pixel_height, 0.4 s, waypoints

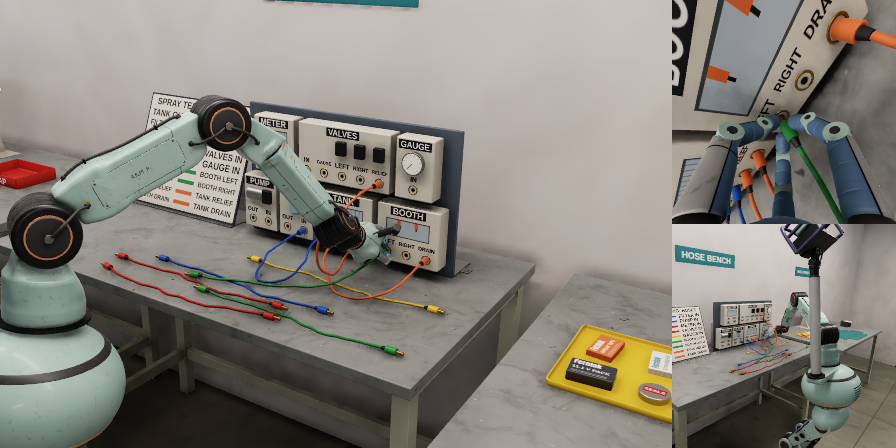R 120 684 1664, 47 51 72, -29 86 -42, 13, tips 0 -14 147, 13 7 146, -14 7 147. Base. Camera 748, 0 35 94, 100 -1 0

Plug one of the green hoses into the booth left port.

R382249065496498503487t500500500i490497496m511497495 B500500500
